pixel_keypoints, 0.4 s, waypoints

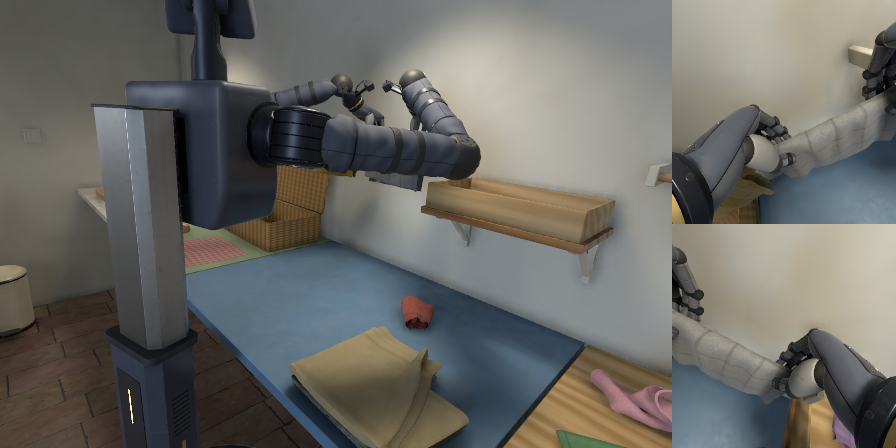R 254 -238 1146, -9 86 50, 75 -27 60, 16, tips 14 29 126, 21 59 126, 3 59 127, -13 60 123, -27 60 109. L 142 -281 1262, 19 96 20, -75 28 -60, 17, tips 14 -29 126, 21 -61 126, 4 -62 126, -12 -61 123, -28 -60 109. Base. Camera 556, 5 -96 -27

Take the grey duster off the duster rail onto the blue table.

R588321496578381501582379492t502517495i499490497m501493497r500496499l499501500 L534320497538374502542373494t501484496i500504498m500505498r500503498l500500500 B500500500
